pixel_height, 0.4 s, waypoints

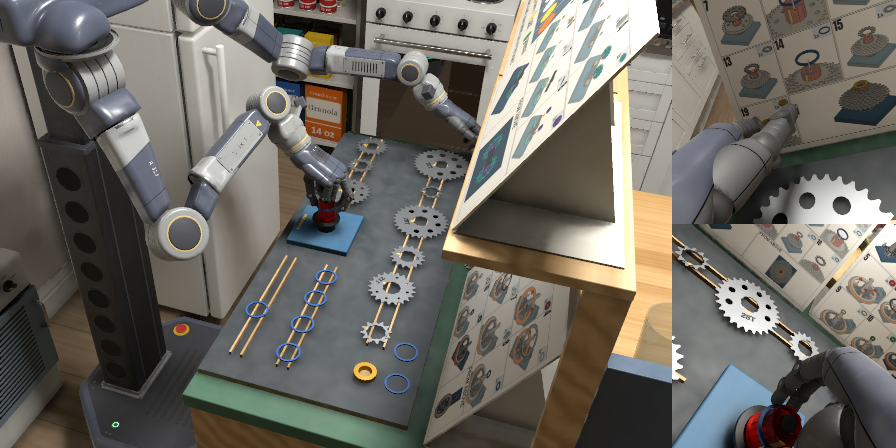R 2 810 1137, 1 100 -1, 96 -1 -30, 35, tips 15 20 125, 24 70 125, 6 71 125, -10 43 56, -22 42 50. L 316 857 1405, 4 96 -29, -100 5 2, 0, tips 64 -96 80, 23 -80 105, 5 -85 111, -13 -79 106, -31 -69 91. Base. Camera 899, 2 61 80, 100 -3 0

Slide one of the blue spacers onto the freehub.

R326208072500500500499t500499500i500501500m500501500r500500500l500500500 L458155042500500500500t500499499i500500500m500500500r500499501l500500500 B500500500
